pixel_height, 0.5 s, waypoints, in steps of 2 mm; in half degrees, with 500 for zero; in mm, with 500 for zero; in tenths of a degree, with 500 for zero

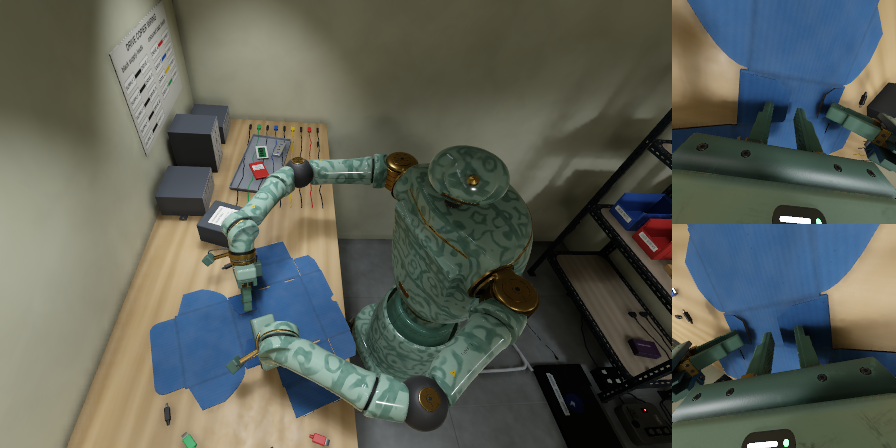R -154 833 471, 9 86 -50, -34 49 80, 29. L -106 833 370, -31 86 41, -34 -50 79, 30. Base. Camera 1714, 8 73 68, 99 -10 0

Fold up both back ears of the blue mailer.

R244279470538499516523 L263338470461500483523 B500500500
